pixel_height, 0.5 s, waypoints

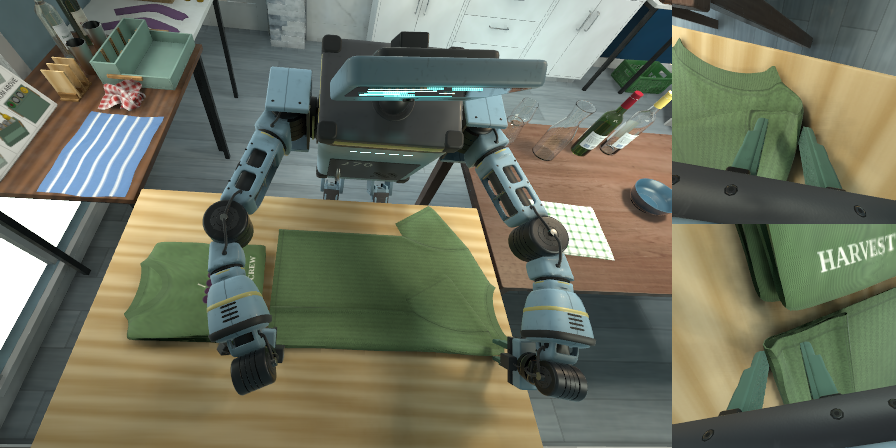R -98 858 152, 2 91 41, 2 -41 91, 35. L 523 858 139, 0 91 42, -3 42 -91, 35. Base. Camera 890, 7 85 52, 100 -9 0

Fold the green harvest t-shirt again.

R268343060491500500500 L504352060491500500500 B500500500
